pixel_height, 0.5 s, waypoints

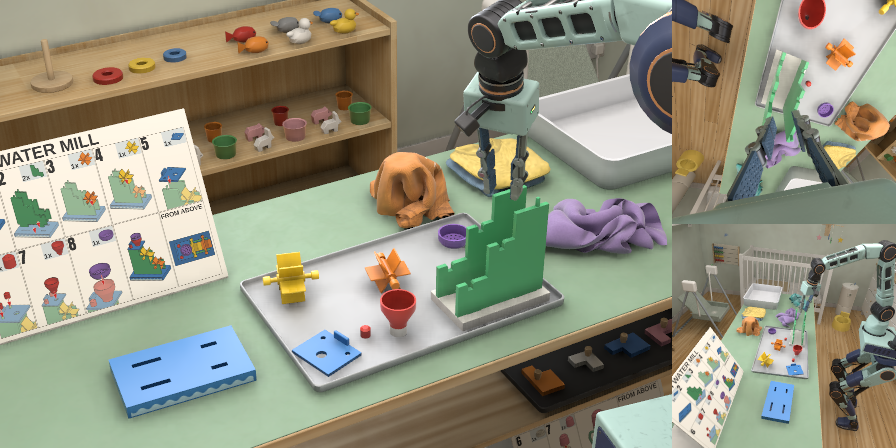R 229 835 1412, 9 98 18, -88 -1 48, 30. Base. Camera 1070, -2 54 84, 100 3 0

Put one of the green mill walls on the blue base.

R481188207511553491500
